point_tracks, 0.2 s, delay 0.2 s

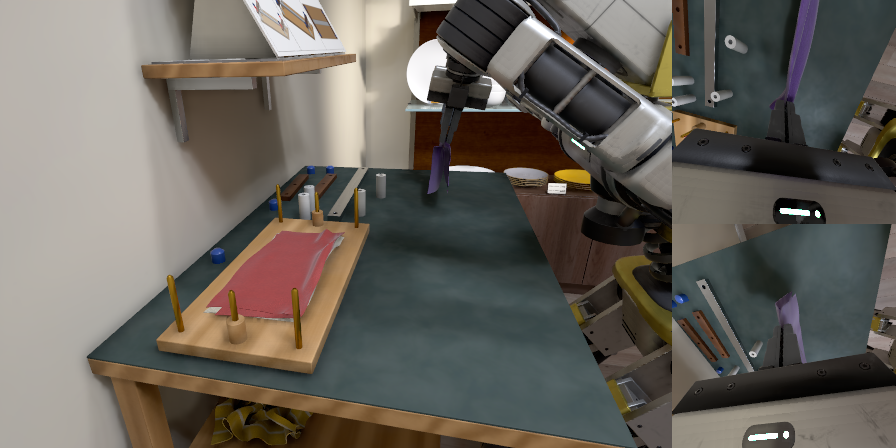R 275 -259 1031, -14 89 43, 96 22 -15, 2. L 228 -181 850, -8 80 60, 96 22 -15, 2. Base. Camera 342, -3 -92 -39
0: (457.6, 68.6, 0.979)
1: (440.6, 118.4, 1.032)
2: (449.4, 120.0, 1.029)
10: (461.1, 76.5, 0.778)
11: (450.8, 136.2, 0.849)
12: (440.2, 134.2, 0.852)
base: (0.000, 0.000, 0.000)

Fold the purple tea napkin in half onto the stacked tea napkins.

0: (456.5, 68.9, 0.931)
1: (438.7, 121.1, 0.984)
2: (447.1, 122.7, 0.981)
10: (459.2, 76.8, 0.730)
11: (448.2, 140.1, 0.800)
12: (437.8, 138.2, 0.803)
